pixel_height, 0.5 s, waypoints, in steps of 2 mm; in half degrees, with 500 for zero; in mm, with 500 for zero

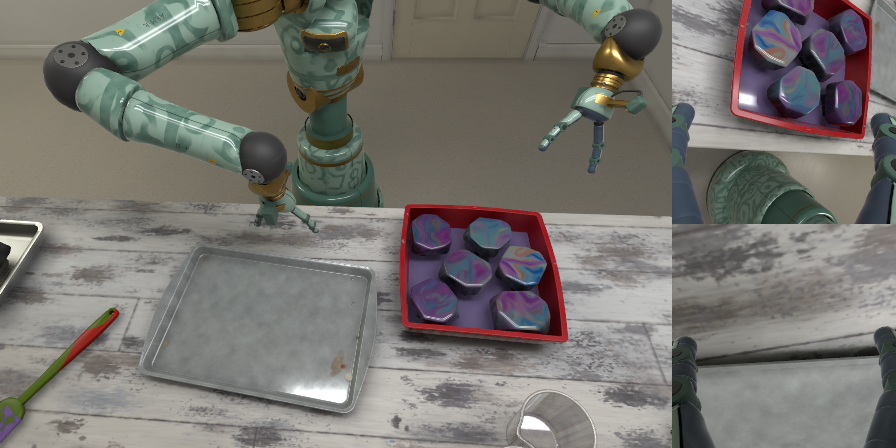R -109 551 406, 4 100 9, 98 -2 -19, 83, tips 0 -50 97, 0 49 97. L 317 437 432, -39 70 -60, -88 -48 2, 83, tips 0 50 96, 0 -49 97. Camera 1463, -4 80 59, 100 5 0

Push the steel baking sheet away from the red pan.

R285228452501500502500t500501500i500500500 L568156513t500500500i500501500
